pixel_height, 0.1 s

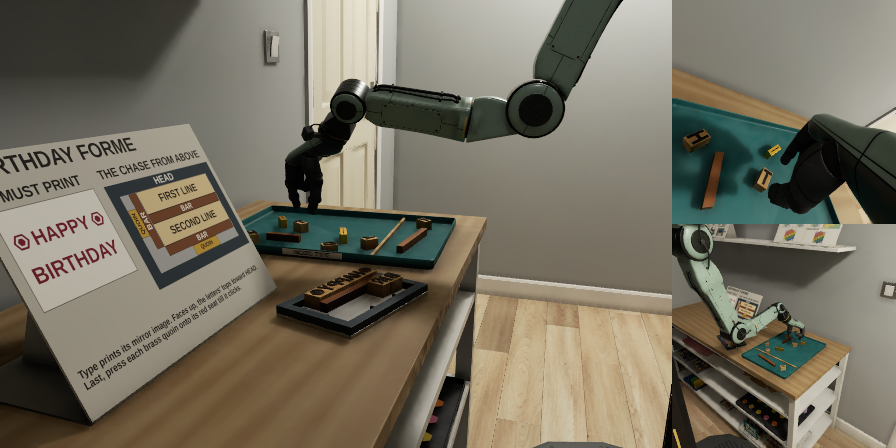R -70 283 1308, -3 100 4, -64 -5 77, 20, tips 20 29 149, 20 83 150, 8 53 90, -13 48 80. Base. Camera 349, 0 24 97, 100 0 0

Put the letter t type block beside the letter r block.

R301209052500500500503t500498500i500502500m500500500r500501499
